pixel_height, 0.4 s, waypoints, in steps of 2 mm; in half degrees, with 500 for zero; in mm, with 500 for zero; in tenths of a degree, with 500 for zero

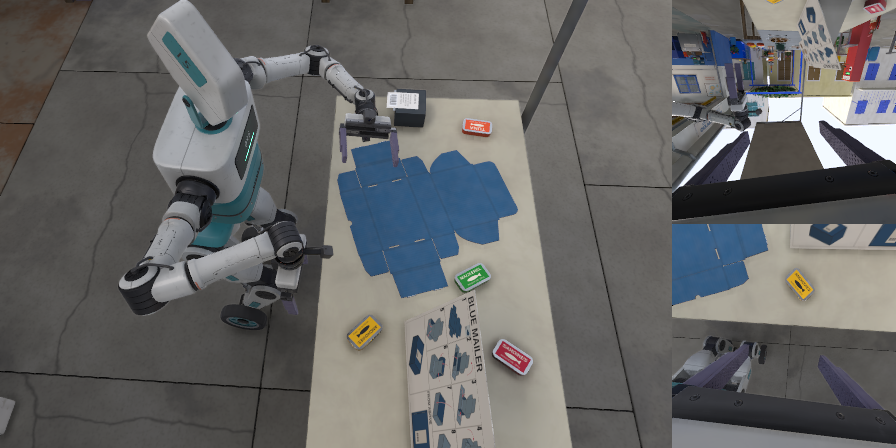R -135 1154 461, 0 100 0, -15 0 -99, 128. L 58 1054 781, 2 -21 -98, 99 15 -1, 128. Base. Camera 2208, -3 87 48, 100 3 0

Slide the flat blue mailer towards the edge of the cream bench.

R297284527500500500500 L418135560478447579500 B500500500
